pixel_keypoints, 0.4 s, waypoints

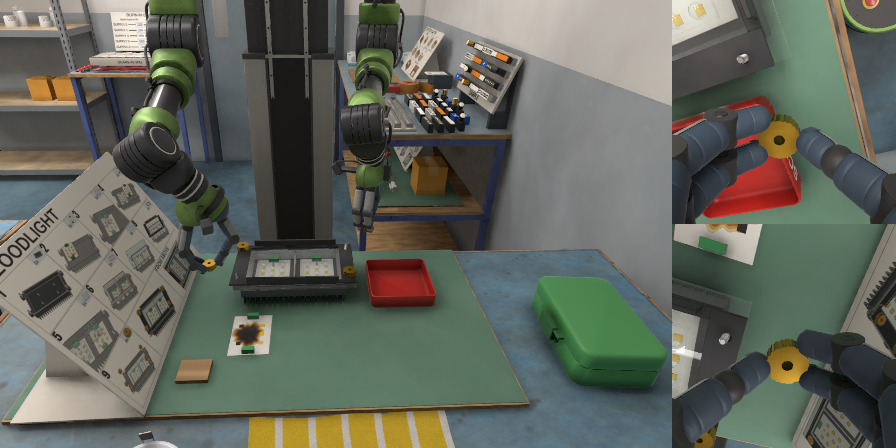R -237 70 813, -2 87 49, -90 20 -40, 15, tips 0 -17 144, 12 16 146, -12 15 146. L 70 -5 946, -3 92 40, 37 -36 85, 15, tips 0 16 145, 12 -16 147, -12 -16 146. Base. Camera 1347, 1 -87 -50

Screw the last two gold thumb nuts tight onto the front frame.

R372466505382547506378556501t500512495i500489496m500490496 L525420486521494485527500501t500486495i500513495m500513495 B500500500
